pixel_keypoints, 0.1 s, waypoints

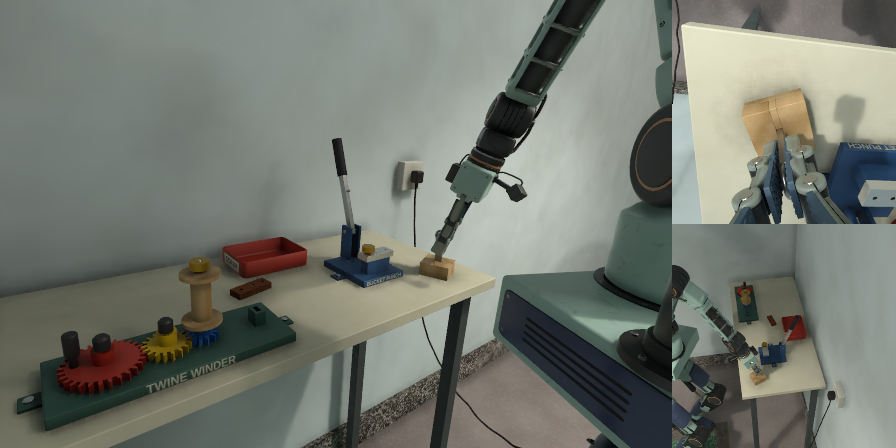R 220 43 808, -33 85 41, -50 22 -84, 5. Camera 316, 5 -96 -27

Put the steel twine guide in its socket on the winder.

R631437489605512487603516493
